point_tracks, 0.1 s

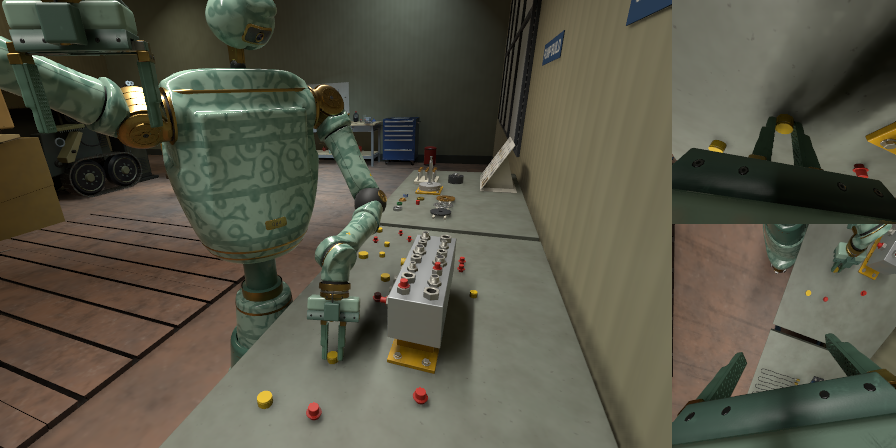R -285 -127 416, 4 94 34, 98 -11 19, 110. L -7 280 739, -3 100 -7, 99 2 -12, 23. Base. Camera 1395, -4 -94 -34
0: (70.6, 4.7, 0.375)
1: (40.1, 121.7, 0.404)
2: (158.1, 116.0, 0.428)
10: (333.5, 296.1, 0.747)
11: (341.5, 352.9, 0.736)
12: (322.0, 351.5, 0.742)
base: (0.000, 0.000, 0.000)

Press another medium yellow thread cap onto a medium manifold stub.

0: (70.6, 4.6, 0.375)
1: (40.1, 121.7, 0.404)
2: (158.0, 115.9, 0.428)
10: (333.1, 291.3, 0.744)
11: (336.0, 347.8, 0.735)
12: (326.8, 347.2, 0.737)
